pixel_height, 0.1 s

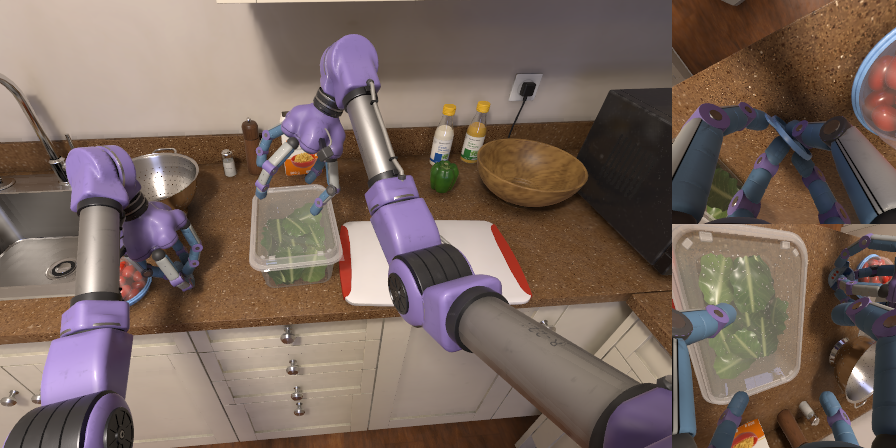R -101 435 643, -46 88 -7, -73 -33 60, 144, tips 0 -82 179, 81 0 179, 0 81 179, -81 0 179. L -326 584 526, 24 97 6, -87 24 -43, 1, tips 0 16 179, 35 -1 178, 0 -5 172, -33 -6 177. Camera 625, 0 65 76, 100 0 0

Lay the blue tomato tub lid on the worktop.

R288183189500500500501t500499500i500500500m500501500r500500500 L184270041500500500505t500502499i506500502m500497501r496500501
